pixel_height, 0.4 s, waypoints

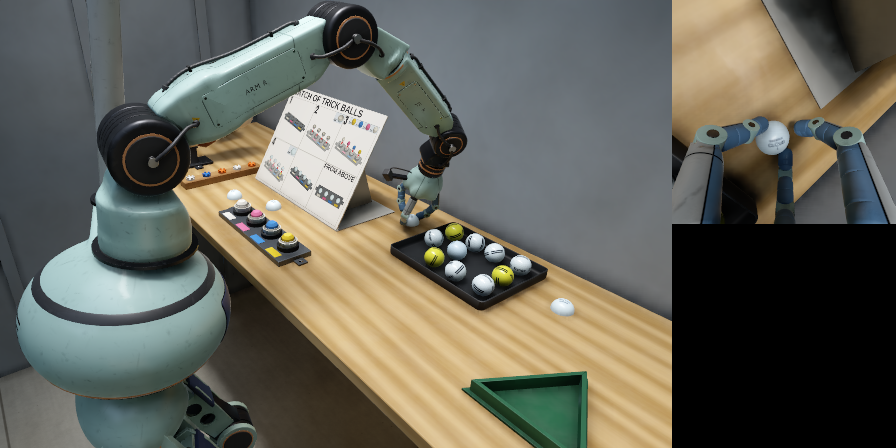R 184 554 1142, -22 91 34, 47 -20 86, 36, tips 0 -29 146, 19 11 144, -23 16 146. Base. Camera 585, 0 46 89, 100 0 0

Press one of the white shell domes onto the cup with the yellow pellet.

R396194096514506489485t500506499i499499500m505493498 B500500500
